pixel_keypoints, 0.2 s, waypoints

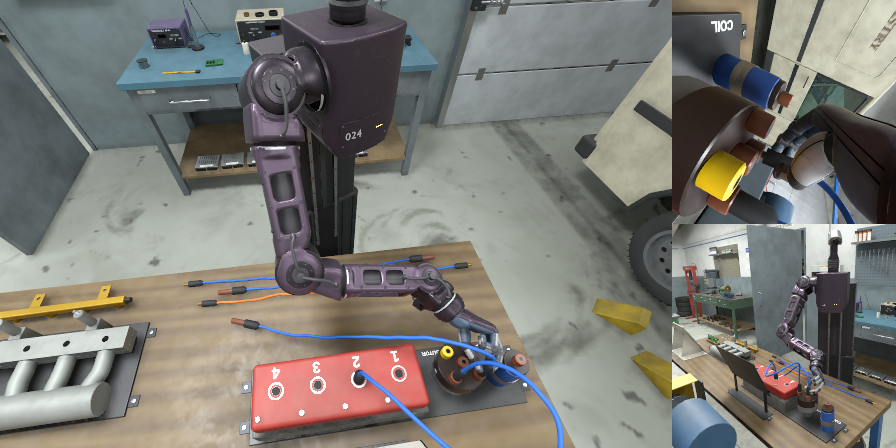R 295 283 604, 10 95 -29, 99 -8 9, 10, tips 5 27 103, 19 48 105, 4 50 105, -8 36 47, -19 35 42. Base. Camera 803, -1 -64 -77

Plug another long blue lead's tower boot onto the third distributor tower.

R626629509634721512643719512t516547465i495473485m499476486r500498502l500500500 B500500500
